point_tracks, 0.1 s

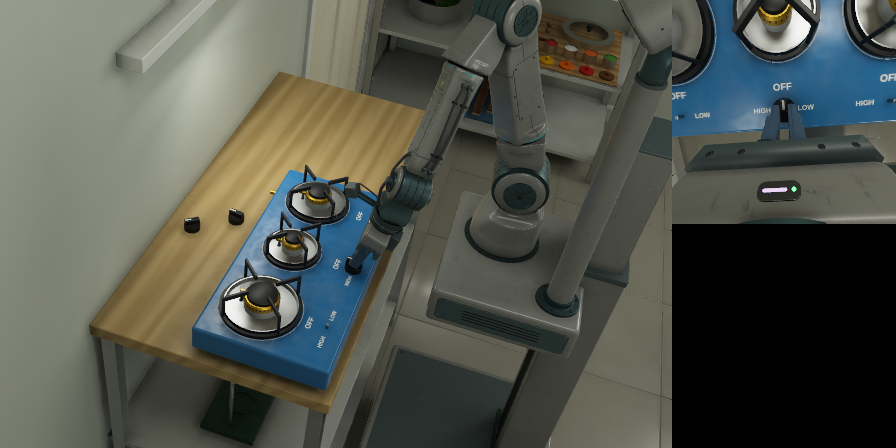R 42 71 1662, -42 61 67, 30 -61 74, 11. Base. Camera 1246, 11 -74 -66
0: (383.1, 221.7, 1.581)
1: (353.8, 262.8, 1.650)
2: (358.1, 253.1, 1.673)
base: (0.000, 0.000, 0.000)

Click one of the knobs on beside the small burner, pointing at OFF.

0: (381.3, 225.8, 1.589)
1: (353.7, 265.4, 1.662)
2: (356.6, 258.9, 1.677)
